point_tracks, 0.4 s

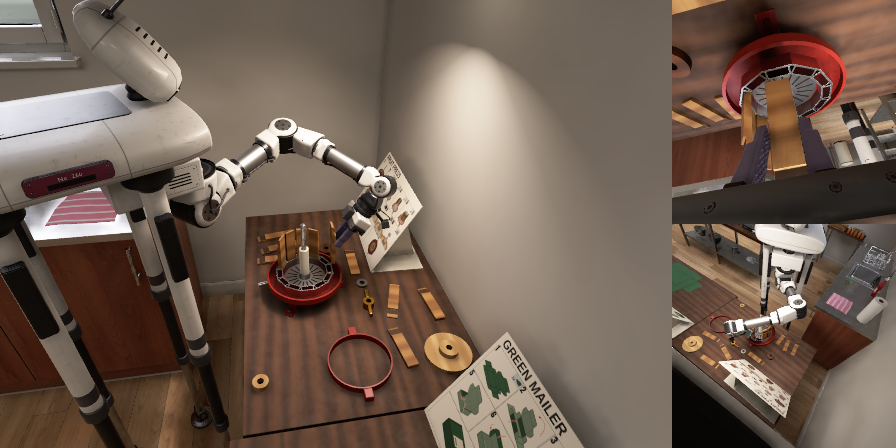R 5 48 1267, -61 71 36, 17 56 -81, 32. Base. Camera 1730, 2 -82 -57
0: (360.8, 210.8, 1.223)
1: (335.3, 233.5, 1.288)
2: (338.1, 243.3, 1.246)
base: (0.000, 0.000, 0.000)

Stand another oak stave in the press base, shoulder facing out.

0: (356.9, 215.2, 1.230)
1: (332.4, 240.6, 1.281)
2: (333.5, 244.4, 1.265)
